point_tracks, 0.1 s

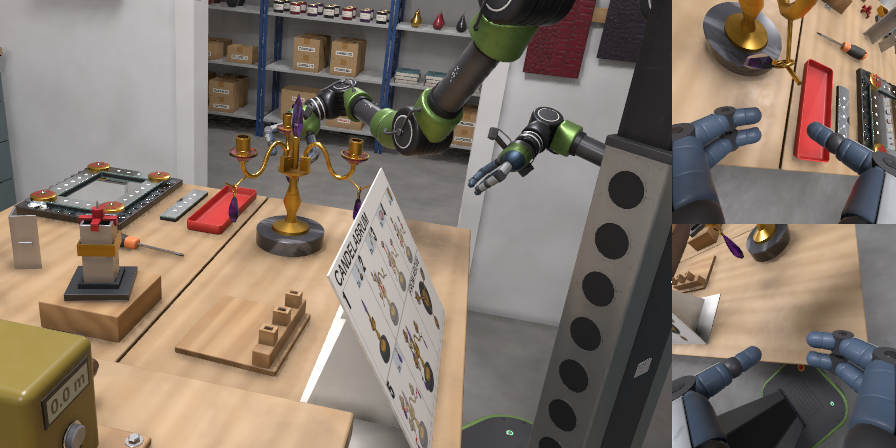R 311 -74 1417, -76 64 8, 2 -9 100, 44, tips 0 -31 129, 12 30 131, -12 30 131. L -126 -153 1529, -38 88 -29, -91 -41 -5, 44, tips 0 32 130, 12 -30 130, -12 -30 130. Base. Camera 602, 9 -91 -39
0: (515.6, 155.1, 1.408)
1: (476.4, 190.4, 1.385)
2: (470.8, 189.3, 1.448)
3: (0.000, -0.031, 0.129)
4: (0.012, 0.030, 0.131)
5: (-0.012, 0.030, 0.131)
10: (302.8, 118.7, 1.563)
11: (271.0, 154.3, 1.527)
12: (295.2, 165.5, 1.530)
13: (0.000, 0.032, 0.130)
14: (0.012, -0.030, 0.130)
15: (-0.012, -0.030, 0.130)
base: (0.000, 0.000, 0.000)

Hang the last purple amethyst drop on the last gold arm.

0: (515.5, 155.1, 1.408)
1: (476.3, 190.4, 1.385)
2: (470.7, 189.3, 1.448)
10: (304.9, 114.1, 1.566)
11: (273.1, 149.5, 1.530)
12: (297.4, 160.6, 1.533)
